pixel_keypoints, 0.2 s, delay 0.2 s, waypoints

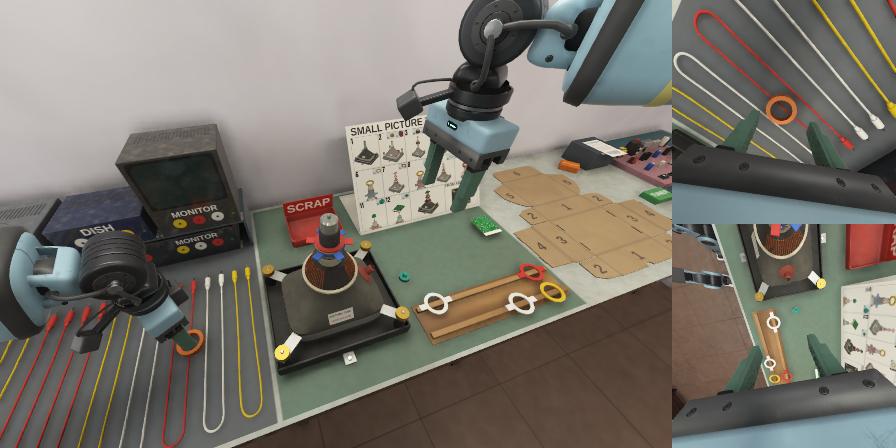R 170 -54 410, 0 72 70, -34 -65 67, 64. L -301 204 500, 0 71 70, -75 -47 47, 67. Base. Head 0 44. Camera 556, 0 -72 -70

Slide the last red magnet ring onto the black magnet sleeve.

R677395679659508649636463639 L313609501335636501355681501 B500500500
